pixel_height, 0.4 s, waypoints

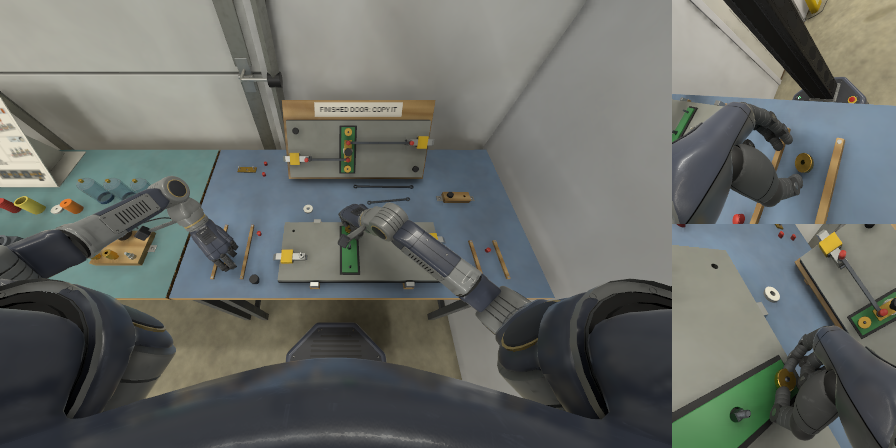R 44 651 348, -1 100 0, -53 0 85, 8, tips 16 31 106, 18 63 107, 7 45 63, -10 42 56, -22 42 51. L -334 647 247, 0 100 0, -70 0 71, 37, tips 15 -21 124, 24 -73 125, 7 -73 125, -10 -40 66, -21 -39 60. Base. Head 0 60. Camera 692, 0 87 50, 100 0 0

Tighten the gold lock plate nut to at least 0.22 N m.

R349230041501533499492t506522487i505477486m500499500r500500500l500500499 L223259046500500500499t500500500i500501500m500500500r500500500l501500500 B500500500 E500499
